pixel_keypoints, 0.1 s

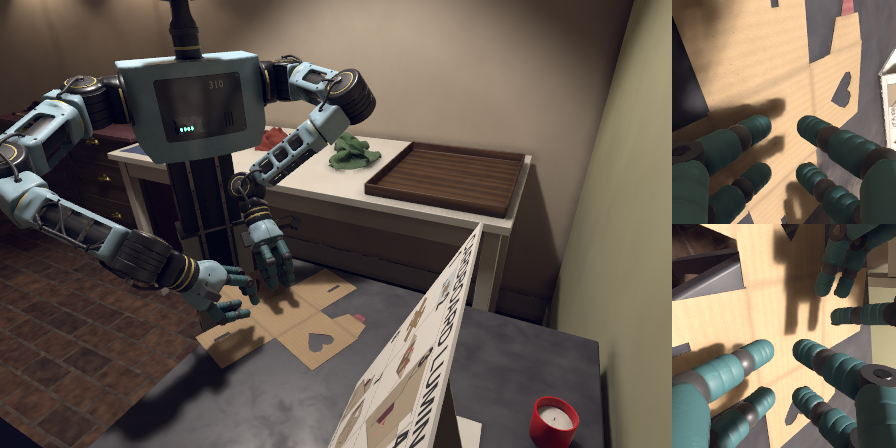R -176 149 787, 55 44 71, 57 -82 8, 11, tips 19 -14 131, 19 13 131, -19 13 131, -19 -14 131. L -119 122 878, 37 91 -20, 33 -33 -88, 16, tips 19 16 131, 19 -16 131, -19 -17 131, -19 16 131. Base. Camera 567, -3 -88 -47

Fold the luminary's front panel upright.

R361583501404625501414605502t500500500i500501500m500501500r500500500 L424507501446579498441585504t500500500i500500501m500500500r500500500 B500500500
